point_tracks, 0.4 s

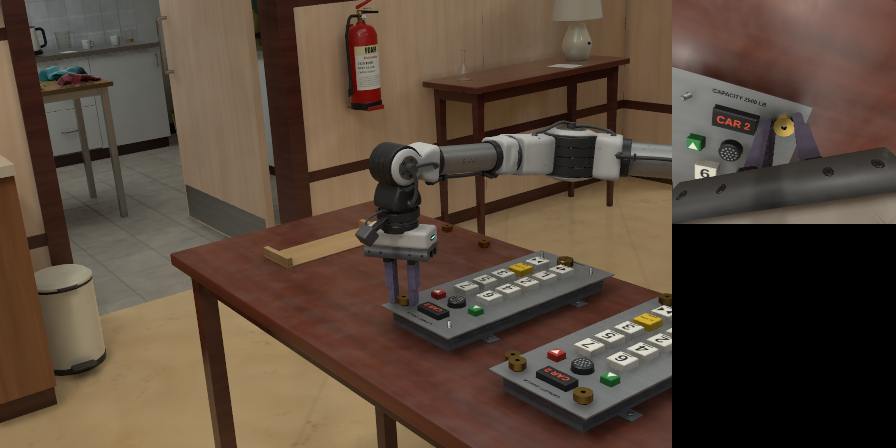R 112 119 1365, 9 95 30, -89 -6 46, 24. Base. Camera 585, -8 -95 -30
0: (398.2, 226.1, 1.329)
1: (415.1, 296.5, 1.355)
2: (390.7, 293.8, 1.374)
base: (0.000, 0.000, 0.000)

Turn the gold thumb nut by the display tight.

0: (398.3, 226.1, 1.328)
1: (420.1, 296.1, 1.354)
2: (385.8, 294.1, 1.375)
